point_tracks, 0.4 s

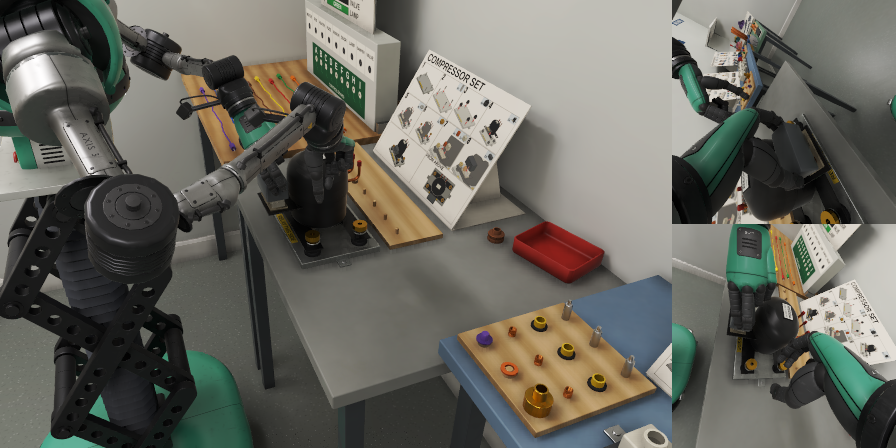R -25 -64 1011, 1 84 55, 14 -54 83, 34, tips 15 22 124, 24 71 125, 6 71 125, -10 40 66, -21 39 59. L -131 -95 1138, 33 72 62, -37 -51 78, 80, tips 15 0 125, 23 -95 126, 6 -95 126, -10 -42 56, -22 -42 51. Base. Camera 1485, -1 -84 -55
0: (319.4, 124.7, 0.946)
1: (318.4, 194.8, 0.989)
2: (323.1, 180.1, 1.034)
3: (0.015, 0.022, 0.124)
4: (0.024, 0.071, 0.125)
5: (0.006, 0.071, 0.125)
6: (-0.010, 0.040, 0.066)
7: (-0.021, 0.039, 0.059)
10: (244.5, 126.6, 1.064)
11: (263.2, 165.0, 1.177)
12: (276.9, 186.9, 1.099)
13: (0.015, 0.000, 0.125)
14: (0.023, -0.095, 0.126)
15: (0.006, -0.095, 0.126)
16: (-0.010, -0.042, 0.056)
17: (-0.022, -0.042, 0.051)
base: (0.000, 0.000, 0.000)

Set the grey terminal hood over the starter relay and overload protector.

0: (319.2, 124.6, 0.946)
1: (318.3, 194.6, 0.989)
2: (323.0, 180.0, 1.033)
10: (246.1, 136.2, 1.075)
11: (265.5, 174.9, 1.182)
12: (277.1, 193.9, 1.115)
13: (0.015, -0.019, 0.126)
14: (0.023, -0.086, 0.127)
15: (0.006, -0.083, 0.124)
16: (-0.010, -0.042, 0.057)
